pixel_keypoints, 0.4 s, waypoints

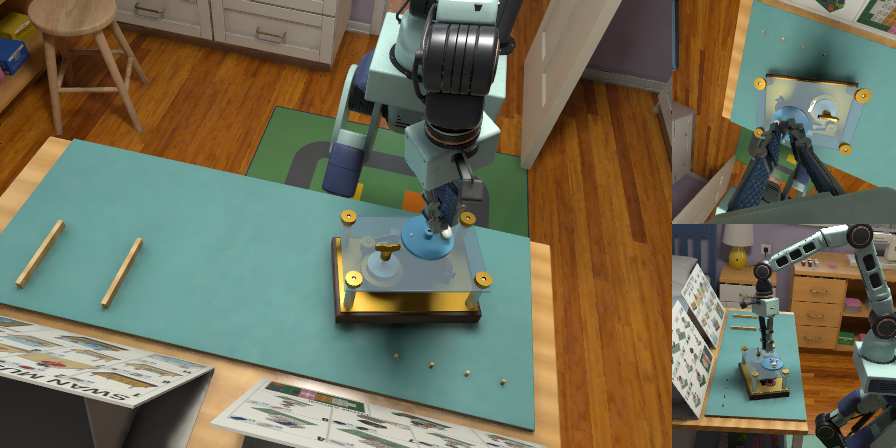R 153 -11 761, 11 54 83, -91 39 -14, 15. Base. Camera 772, 9 -61 -79

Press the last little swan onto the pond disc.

R581390541587475526574477534 B500500500
